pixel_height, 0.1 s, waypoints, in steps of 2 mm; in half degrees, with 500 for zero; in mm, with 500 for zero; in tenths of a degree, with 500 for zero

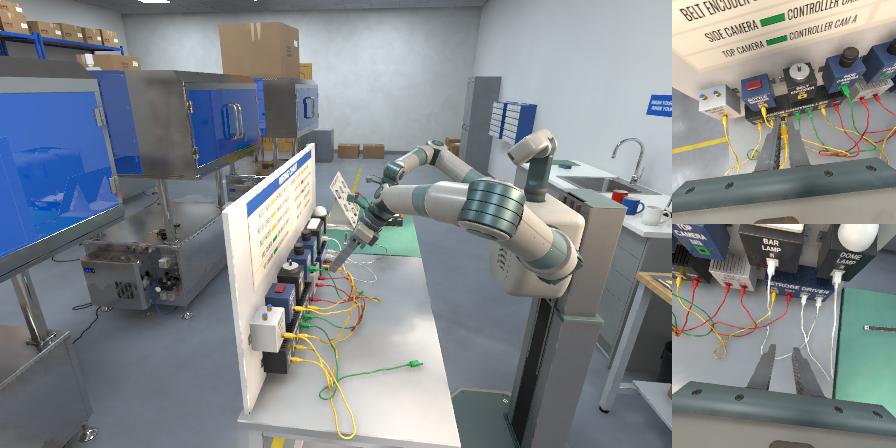R 150 566 1480, -34 94 4, 12 0 99, 30. L -2 495 966, -57 82 8, 20 5 98, 13. Base. Camera 1623, 0 35 94, 100 0 0

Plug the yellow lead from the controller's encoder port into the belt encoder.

R369225528 L327279526505492504487 B500500500
